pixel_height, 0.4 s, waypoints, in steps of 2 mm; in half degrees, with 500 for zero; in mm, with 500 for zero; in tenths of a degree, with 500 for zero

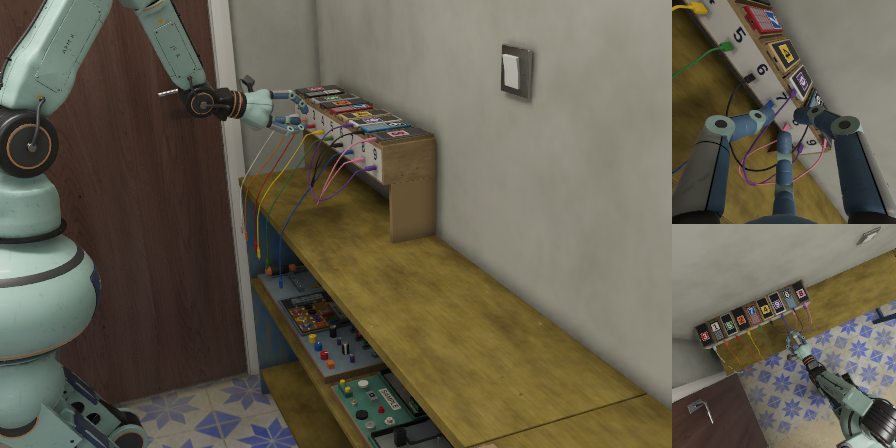R -106 426 1725, 83 34 44, 56 -38 -74, 25, tips 0 -20 147, 18 10 147, -17 10 147. Base. Camera 1460, -2 37 93, 100 5 0

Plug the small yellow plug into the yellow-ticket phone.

R256140491481466530501t500500499i500500500m500500500
